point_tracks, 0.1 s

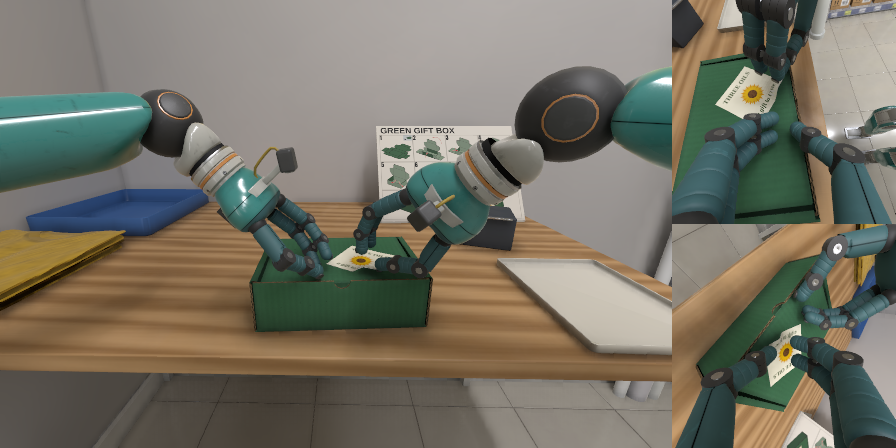R 54 36 388, -57 53 63, -59 -80 13, 14, tips 0 -17 146, 12 15 147, -12 15 147. L -28 49 391, 68 69 25, -12 44 -89, 12, tips 0 15 146, 12 -14 146, -12 -14 147. Base. Head 0 18. Camera 261, 0 -95 -31
0: (450.9, 197.5, 0.313)
1: (384.1, 261.5, 0.386)
2: (368.0, 240.3, 0.391)
3: (0.000, -0.017, 0.146)
4: (0.012, 0.015, 0.147)
5: (-0.012, 0.015, 0.147)
10: (245.0, 195.5, 0.362)
11: (311.9, 266.8, 0.377)
12: (316.2, 253.6, 0.406)
13: (0.000, 0.015, 0.146)
14: (0.012, -0.014, 0.146)
15: (-0.012, -0.014, 0.147)
base: (0.000, 0.000, 0.000)
head: (-0.001, 0.315)

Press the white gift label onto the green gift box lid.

0: (447.7, 197.1, 0.315)
1: (377.9, 255.9, 0.389)
2: (368.8, 243.5, 0.392)
3: (0.000, -0.011, 0.144)
10: (246.4, 202.4, 0.365)
11: (312.1, 273.9, 0.379)
12: (316.6, 260.1, 0.408)
15: (-0.012, -0.015, 0.148)
